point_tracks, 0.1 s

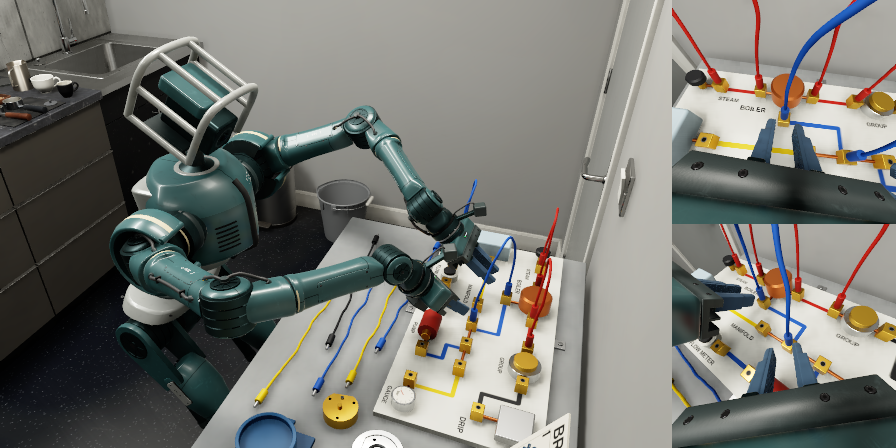R 246 163 1144, 70 43 57, 39 45 -81, 24. L 336 107 1229, 71 69 16, -41 58 -70, 24. Base. Camera 844, -2 -84 -54
0: (420.2, 281.5, 1.075)
1: (450.5, 297.4, 1.161)
2: (462.7, 309.6, 1.126)
10: (452.2, 234.3, 1.210)
11: (487.1, 278.8, 1.213)
12: (491.7, 265.7, 1.244)
base: (0.000, 0.000, 0.000)

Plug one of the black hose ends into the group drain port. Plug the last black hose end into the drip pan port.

0: (415.2, 267.2, 1.069)
1: (440.3, 289.6, 1.158)
2: (453.6, 300.4, 1.123)
10: (444.6, 223.2, 1.204)
11: (474.1, 270.7, 1.215)
12: (481.4, 257.3, 1.242)
